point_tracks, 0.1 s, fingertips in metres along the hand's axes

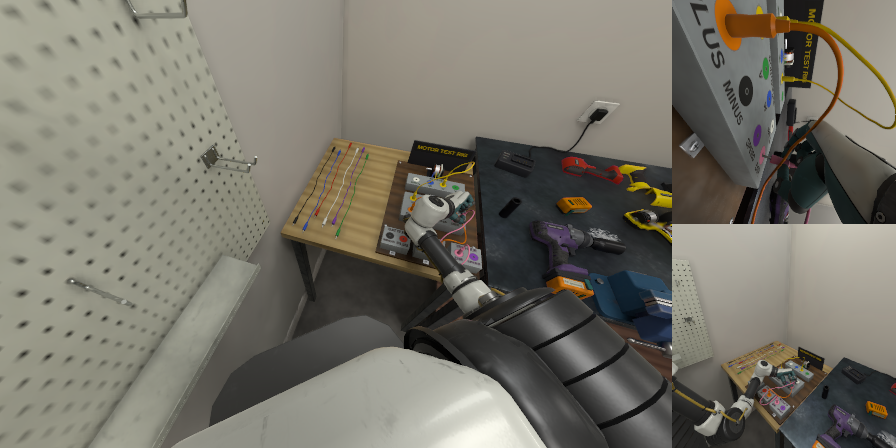R 435 -27 752, 79 49 37, 30 -84 45, 0, tips 17 35 106, 19 56 108, 6 45 62, -10 44 55, -22 42 50. Base. Head -22 53. Camera 666, 0 -59 -81
0: (442.7, 196.1, 0.707)
1: (464.6, 217.5, 0.747)
2: (464.8, 212.6, 0.756)
3 thumb: (0.017, 0.035, 0.106)
4 index: (0.019, 0.056, 0.108)
5 middle: (0.006, 0.045, 0.062)
6 ring: (-0.010, 0.044, 0.055)
7 little: (-0.022, 0.042, 0.050)
base: (0.000, 0.000, 0.000)
head: (-0.382, 0.931)

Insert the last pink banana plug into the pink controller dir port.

0: (442.0, 196.5, 0.710)
1: (463.8, 217.9, 0.750)
2: (464.1, 213.0, 0.759)
3 thumb: (0.019, 0.043, 0.102)
4 index: (0.021, 0.048, 0.103)
6 ring: (-0.010, 0.043, 0.055)
7 little: (-0.022, 0.042, 0.051)
